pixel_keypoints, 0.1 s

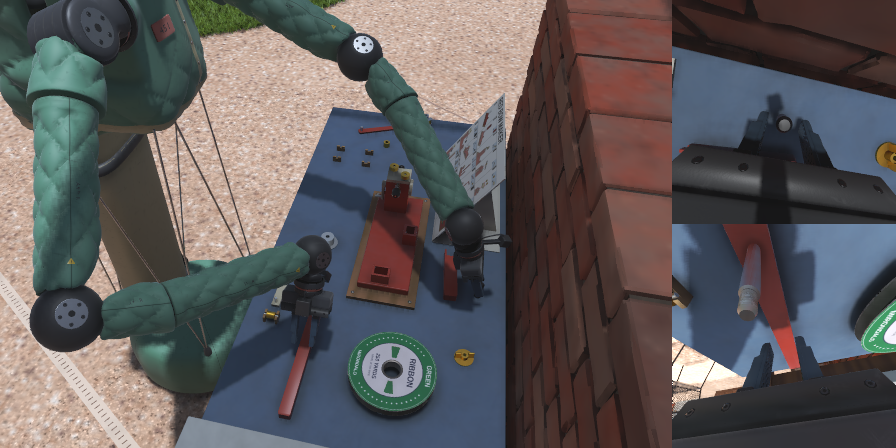R -76 268 1261, -11 96 26, 98 15 -16, 31. L 370 157 1395, 33 73 60, -23 68 -70, 42. Base. Camera 1131, 0 -72 -70

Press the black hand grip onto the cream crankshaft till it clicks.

R472599500 L633543503642605502643578502 B500500500
